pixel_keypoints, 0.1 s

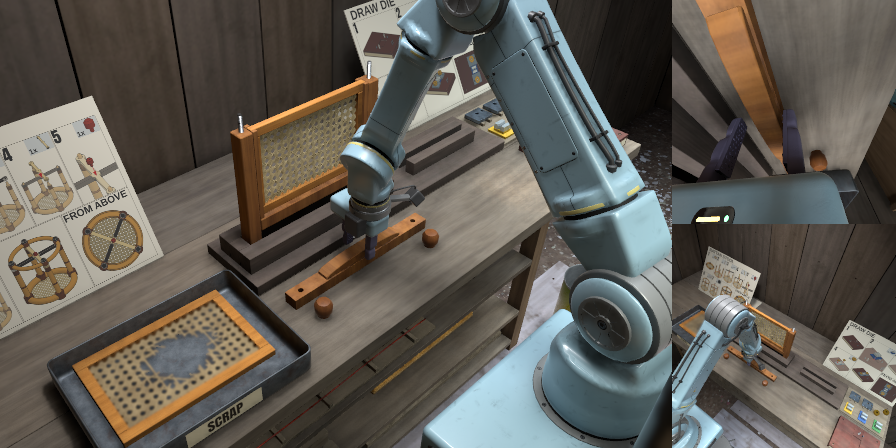R 55 46 1125, -1 78 62, 67 47 -58, 44. Base. Camera 779, 0 -78 -63

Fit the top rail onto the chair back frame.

R532466512 B500500500
